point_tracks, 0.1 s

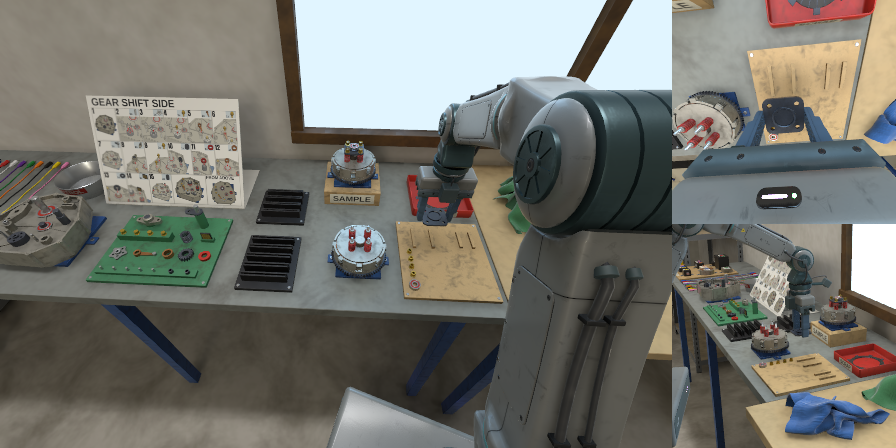R 228 -21 697, 0 69 72, 100 4 -4, 55. Base. Head 21 46. Camera 617, 0 -69 -72
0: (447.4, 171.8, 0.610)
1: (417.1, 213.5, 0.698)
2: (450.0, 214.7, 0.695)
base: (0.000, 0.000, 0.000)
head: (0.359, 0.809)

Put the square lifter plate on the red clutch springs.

0: (423.3, 174.7, 0.604)
1: (397.9, 216.6, 0.691)
2: (426.5, 217.7, 0.689)
head: (0.356, 0.809)
